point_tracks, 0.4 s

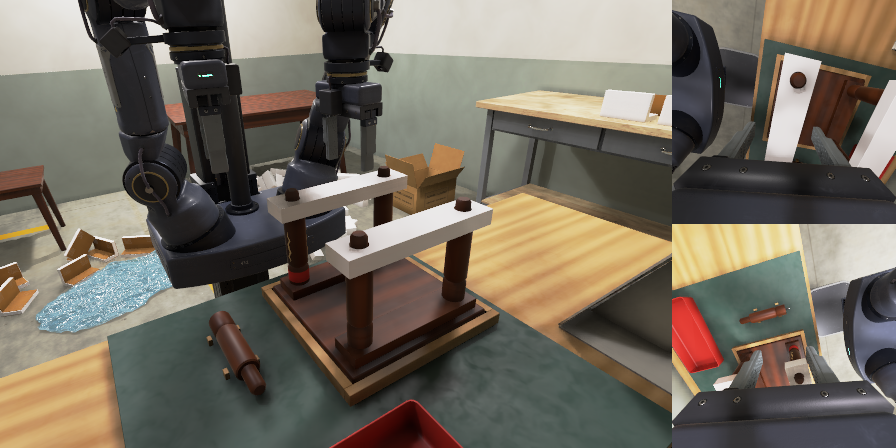R -162 -92 538, 4 90 44, -38 -40 84, 62. L 22 -112 675, 3 90 44, 63 32 -71, 80. Base. Camera 458, -3 -90 -44
0: (197.8, 58.7, 0.485)
1: (218.6, 163.2, 0.504)
2: (211.0, 147.6, 0.573)
10: (346.2, 81.6, 0.622)
11: (368.2, 162.9, 0.640)
12: (329.4, 150.7, 0.711)
base: (0.000, 0.000, 0.000)

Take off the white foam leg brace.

0: (158.7, 52.3, 0.467)
1: (165.2, 162.2, 0.483)
2: (193.2, 144.2, 0.556)
10: (337.1, 114.2, 0.628)
11: (353.2, 193.3, 0.648)
12: (326.7, 179.6, 0.712)
